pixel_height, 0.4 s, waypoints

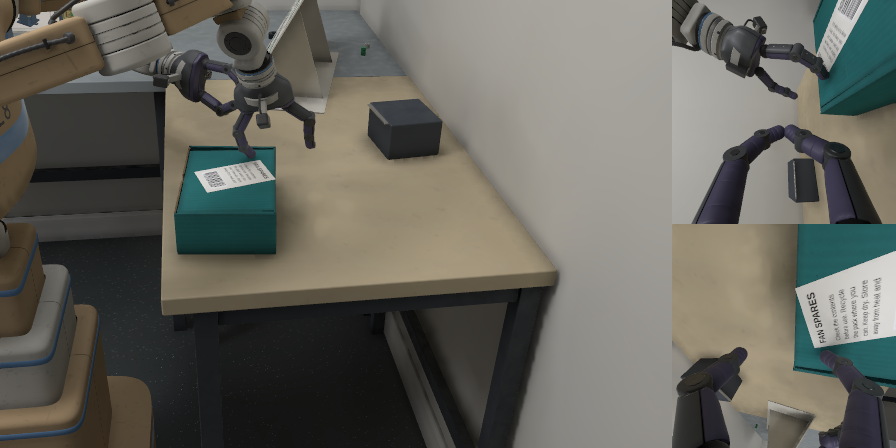R -70 535 1126, 21 93 32, -98 22 0, 85, tips 0 -51 146, 0 50 147. L -141 489 1224, 84 11 -53, -17 98 -6, 0, tips 0 8 146, 0 -6 146. Base. Camera 636, 2 52 85, 100 -5 0

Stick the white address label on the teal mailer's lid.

R279146100500500500501t500500500i500500500 L242096148500500500500t500497499i500503499 B500500500
